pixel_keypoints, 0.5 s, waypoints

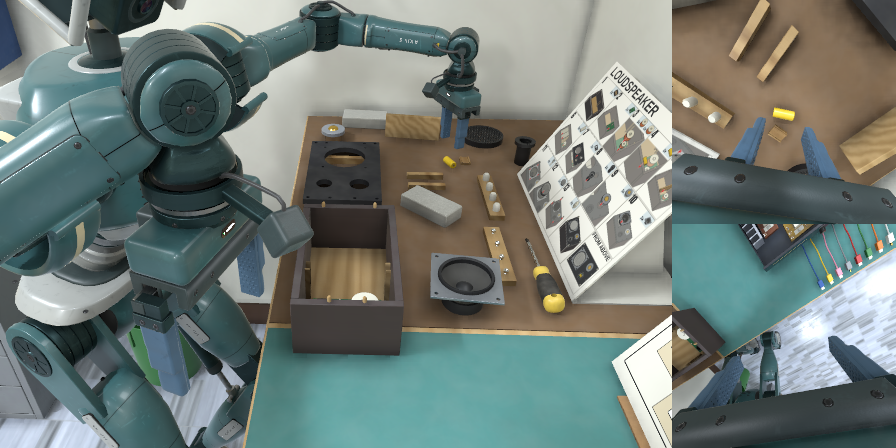R -100 85 486, 0 82 57, -38 53 -76, 110. L 262 -194 1307, 1 82 57, -39 -52 76, 48. Base. Camera 656, 0 -82 -57

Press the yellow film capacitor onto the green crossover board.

R361471500 L618325522605389520621408520 B500500500
